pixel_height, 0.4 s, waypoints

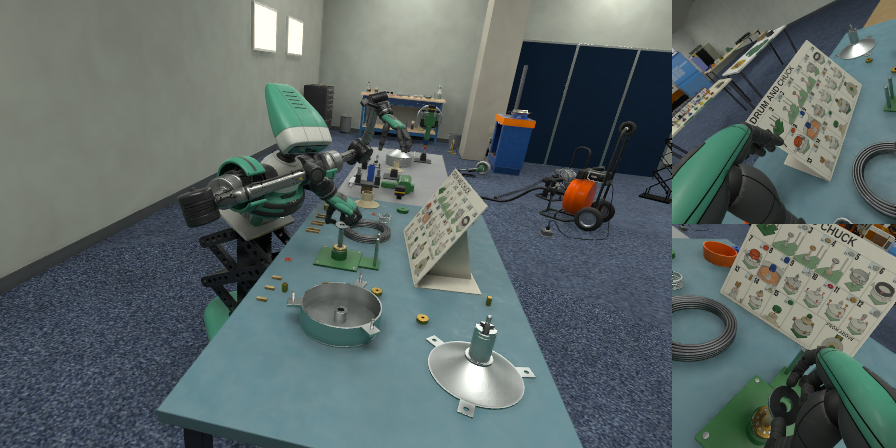R 60 477 1188, -1 97 24, 100 -1 6, 24, tips 17 20 107, 17 73 108, 6 44 64, -10 43 57, -22 41 52. L 246 287 1568, 3 98 -17, -68 14 72, 96, tips 15 12 123, 21 -106 124, 4 -106 125, -13 -107 122, -28 -104 102. Base. Camera 598, 3 37 93, 100 -8 0

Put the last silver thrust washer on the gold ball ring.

R341226117487500499485t500503499i501496499m500500500r500500500l500500500 L391148311 B500500500
